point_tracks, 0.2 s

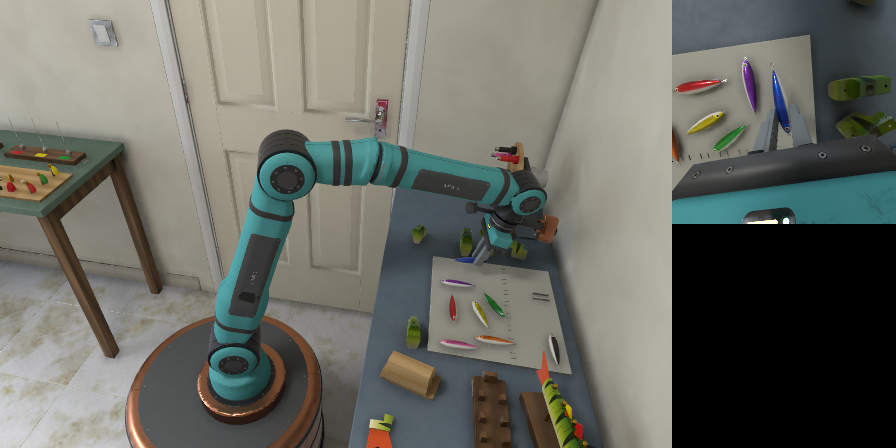R 374 89 1210, -27 72 63, 10 -63 77, 18. Base. Camera 875, 0 -79 -61
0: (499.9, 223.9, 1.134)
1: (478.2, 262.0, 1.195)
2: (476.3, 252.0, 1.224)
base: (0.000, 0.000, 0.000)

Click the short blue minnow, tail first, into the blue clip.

0: (488.8, 206.7, 1.126)
1: (474.5, 246.0, 1.192)
2: (470.4, 240.9, 1.207)
